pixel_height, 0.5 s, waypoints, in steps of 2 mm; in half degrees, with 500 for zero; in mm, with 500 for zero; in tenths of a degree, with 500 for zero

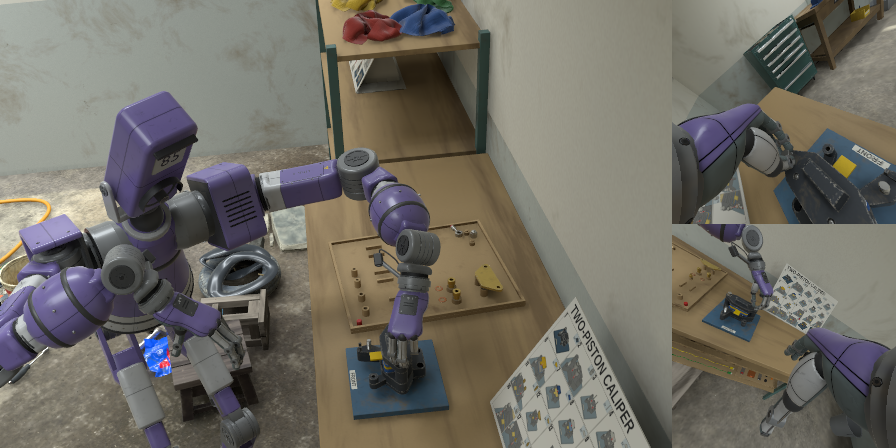R -298 925 1004, 1 100 0, 99 -1 -14, 96, tips 15 -12 123, 21 106 124, 4 106 125, -13 107 122. L 52 1073 1121, -2 100 -6, 26 6 96, 4, tips 18 -38 124, 24 -58 124, 5 -56 125, -10 -41 57. Base. Camera 2014, -4 55 83, 100 7 0

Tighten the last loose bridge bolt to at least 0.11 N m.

R206352545500501500500 L401356471499596501496t499483493i498508498m500508496r500497499 B500500500
